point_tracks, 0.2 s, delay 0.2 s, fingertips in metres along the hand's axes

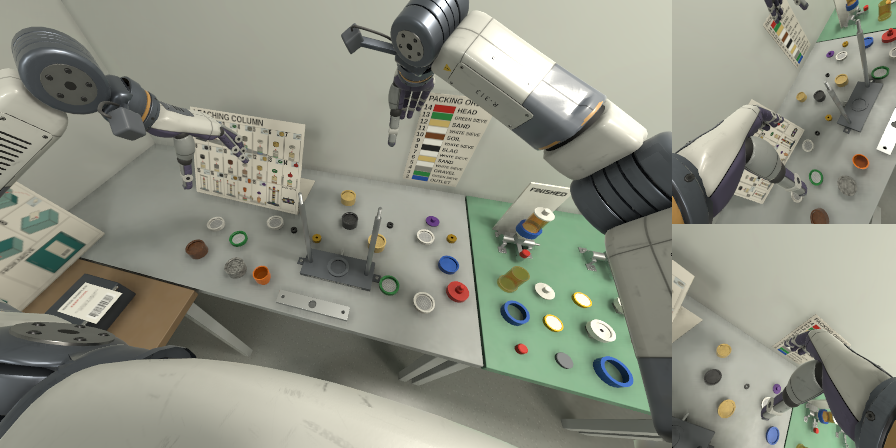R 129 -213 521, 0 63 78, 26 -75 61, 96, tips 15 -12 123, 21 106 124, 4 106 125, -13 107 122, -28 104 102. L -236 -107 472, -4 59 81, -72 55 -44, 96, tips 15 12 123, 21 -106 124, 4 -106 125, -13 -107 122, -28 -104 102. Base. Head 15 51. Camera 651, 0 -63 -78
0: (407.1, 61.2, 0.428)
1: (391.2, 139.3, 0.486)
2: (396.8, 112.2, 0.556)
3 thumb: (0.015, -0.012, 0.123)
4 index: (0.021, 0.106, 0.124)
5 middle: (0.004, 0.106, 0.125)
6 ring: (-0.013, 0.107, 0.122)
7 little: (-0.028, 0.104, 0.102)
10: (187.7, 109.1, 0.375)
11: (186.4, 182.3, 0.447)
12: (241.5, 156.0, 0.497)
13 thumb: (0.015, 0.012, 0.123)
14 index: (0.021, -0.106, 0.124)
15 middle: (0.004, -0.106, 0.125)
16 ring: (-0.013, -0.107, 0.122)
17 little: (-0.028, -0.104, 0.102)
base: (0.000, 0.000, 0.000)
head: (0.258, 0.893)

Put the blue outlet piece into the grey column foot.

0: (407.1, 61.5, 0.428)
1: (391.1, 139.5, 0.486)
2: (396.8, 112.4, 0.556)
10: (197.2, 114.0, 0.391)
11: (190.6, 182.5, 0.461)
12: (245.3, 159.4, 0.513)
